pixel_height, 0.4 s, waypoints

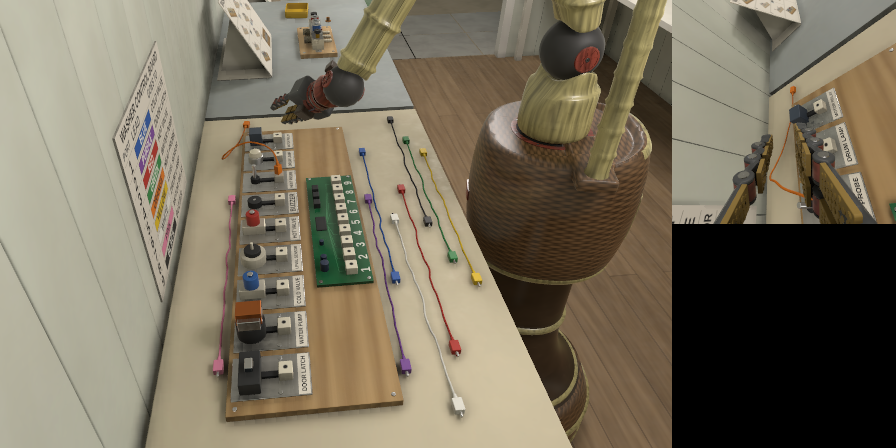R -137 618 1238, -52 52 68, 74 67 6, 27. Base. Camera 807, -1 62 79, 100 1 0

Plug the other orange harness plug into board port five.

R270095197471554543500 B500500500
